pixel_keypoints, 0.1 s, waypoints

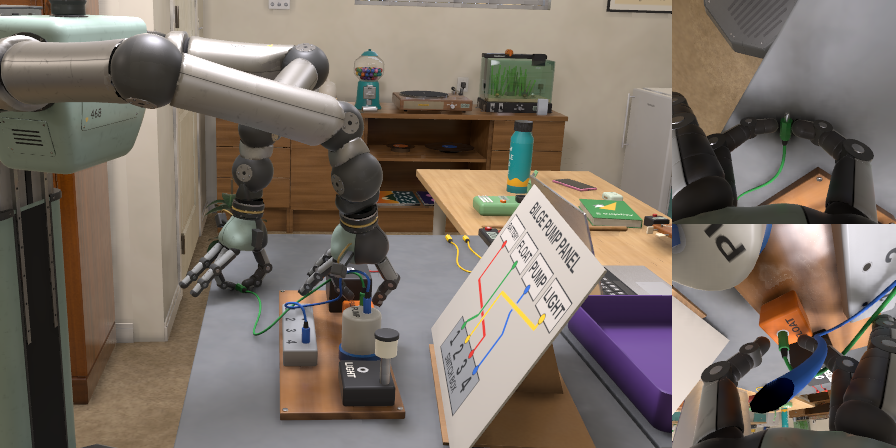R 45 117 1321, 6 81 58, -94 -15 30, 32, tips 0 -26 144, 23 97 134, 0 24 146, -23 98 133. L -189 126 1526, -15 96 23, 80 -2 60, 14, tips 0 18 129, 23 -103 129, 0 -14 131, -23 -102 129. Base. Camera 551, 3 -96 -28

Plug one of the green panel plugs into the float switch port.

R523518500544609499507599502t500495501i500506495m500507500r500505496 L409507500408595499395596501t500498500i500500500m500503500r500500500 B500500500
